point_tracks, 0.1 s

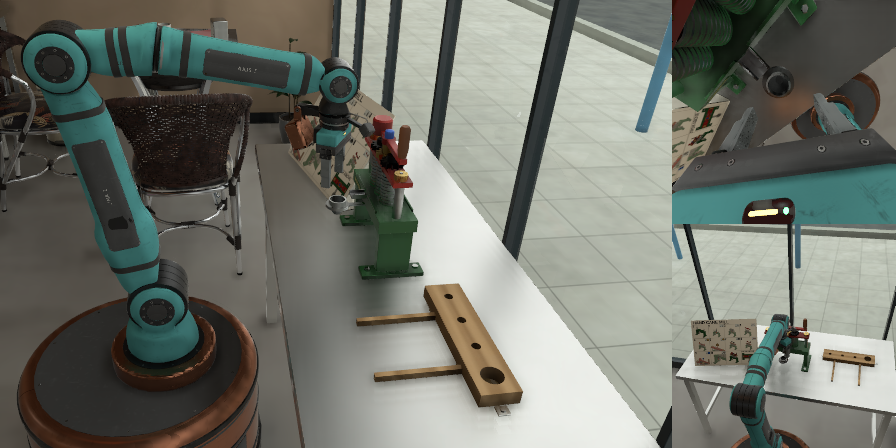R -8 -115 1409, -4 86 50, -34 46 -82, 80. Base. Camera 810, 5 -86 -50
0: (333.6, 125.2, 1.349)
1: (338.5, 165.6, 1.450)
2: (324.0, 182.4, 1.368)
base: (0.000, 0.000, 0.000)

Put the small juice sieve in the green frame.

0: (315.6, 103.3, 1.315)
1: (321.9, 146.2, 1.417)
2: (306.0, 162.3, 1.335)
